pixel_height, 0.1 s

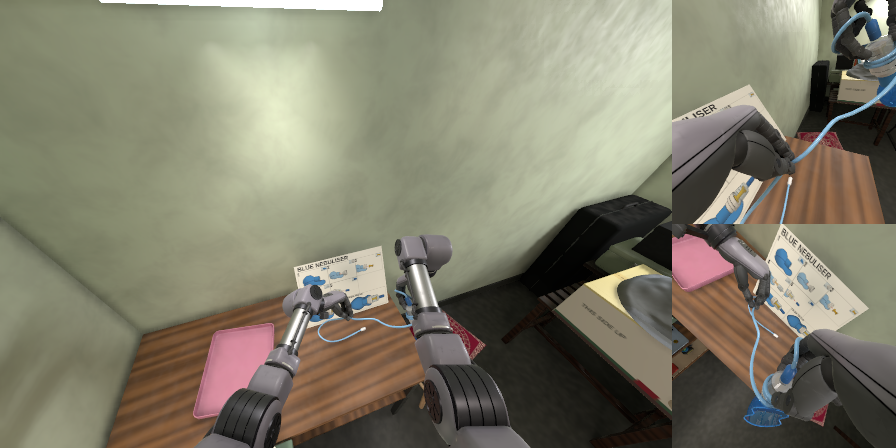R 234 638 366, 20 82 -54, -41 57 71, 27, tips 14 29 124, 23 72 125, 5 72 126, -12 43 56, -28 40 51. L 45 773 413, 50 84 -21, -53 10 -84, 0, tips 15 -39 126, 21 -53 126, 5 -51 127, -11 -47 122, -28 -49 110. Base. Head 6 40. Camera 1028, 0 64 77, 100 0 0

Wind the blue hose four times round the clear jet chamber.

R402324344487512511486t508544477i498476492m500475489r500500500l500500500 L341323213500493502500t502480492i499510496m500508496r500500500l500500500 B500500500 E499500
